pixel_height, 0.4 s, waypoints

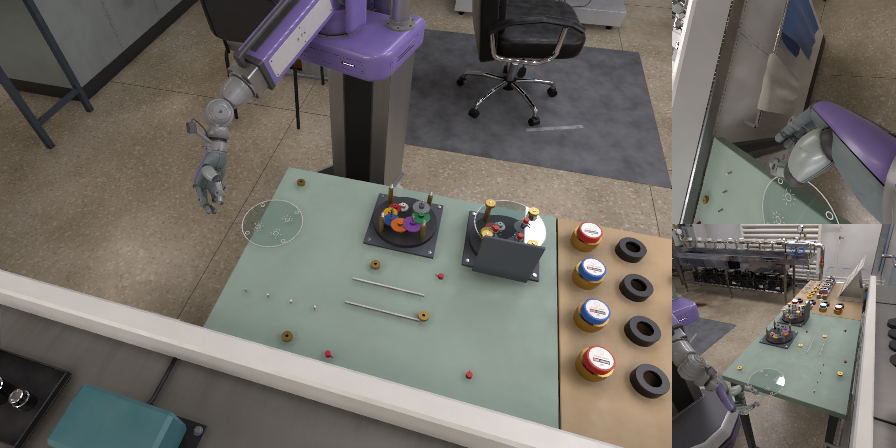R -327 787 717, 40 30 -87, -70 71 -8, 24, tips 15 28 122, 24 67 123, 6 67 123, -8 32 78, -18 33 70. Base. Camera 852, -3 77 63, 100 4 0

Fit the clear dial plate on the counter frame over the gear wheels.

R221204051509446442499t500500500i500500500m500500500r500500499l501500500 B500500500
